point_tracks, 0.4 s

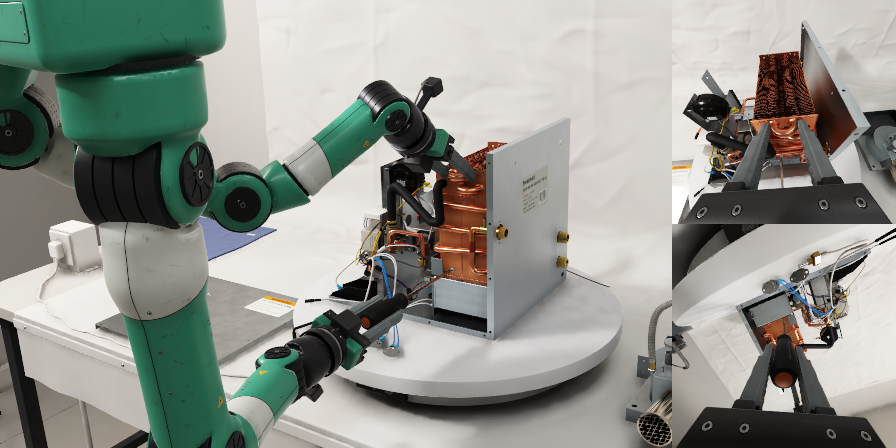R 76 134 1230, 61 -28 74, -73 -55 40, 30. L 198 -85 1307, 54 32 78, 79 14 -60, 40. Base. Camera 689, -6 -95 -30
0: (336.9, 339.3, 1.142)
1: (396.5, 319.2, 1.220)
2: (372.1, 299.9, 1.240)
10: (421.9, 142.1, 1.214)
11: (471.2, 173.1, 1.289)
12: (439.1, 169.5, 1.326)
base: (0.000, 0.000, 0.000)

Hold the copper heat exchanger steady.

0: (339.6, 340.7, 1.144)
1: (388.8, 316.7, 1.233)
2: (384.8, 304.7, 1.231)
10: (422.0, 142.2, 1.216)
11: (468.8, 172.9, 1.294)
12: (441.4, 169.7, 1.325)
